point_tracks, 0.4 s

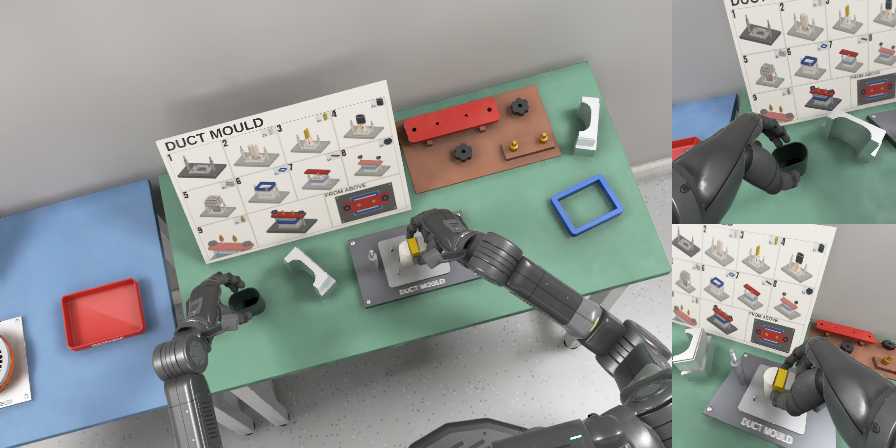R 146 41 1636, -40 40 82, -23 -91 34, 20, tips 15 22 124, 16 69 125, 7 45 63, -10 43 56, -22 42 51. L -178 143 1653, 54 10 84, 35 88 -33, 45, tips 15 -16 125, 24 -76 126, 6 -76 125, -10 -40 66, -21 -39 60. Base. Camera 1641, -10 -34 -94
0: (446.4, 219.0, 1.537)
1: (416.4, 255.1, 1.629)
2: (410.9, 235.4, 1.642)
3: (0.015, 0.022, 0.124)
4: (0.016, 0.069, 0.125)
5: (0.007, 0.045, 0.063)
6: (-0.010, 0.043, 0.056)
7: (-0.022, 0.042, 0.051)
10: (196.9, 297.9, 1.552)
11: (245.3, 315.3, 1.642)
12: (234.4, 284.1, 1.663)
13: (0.015, -0.016, 0.125)
14: (0.024, -0.076, 0.126)
15: (0.006, -0.076, 0.125)
16: (-0.010, -0.040, 0.066)
17: (-0.021, -0.039, 0.060)
base: (0.000, 0.000, 0.000)

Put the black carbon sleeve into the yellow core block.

0: (459.9, 205.2, 1.483)
1: (426.2, 245.9, 1.571)
2: (418.9, 221.7, 1.587)
3: (0.015, 0.017, 0.124)
4: (0.016, 0.075, 0.125)
5: (0.006, 0.044, 0.071)
6: (-0.010, 0.041, 0.061)
7: (-0.021, 0.040, 0.056)
10: (199.9, 298.7, 1.559)
11: (246.0, 309.9, 1.653)
12: (239.0, 290.3, 1.666)
13: (0.015, -0.023, 0.125)
14: (0.024, -0.068, 0.126)
15: (0.006, -0.068, 0.125)
16: (-0.010, -0.040, 0.067)
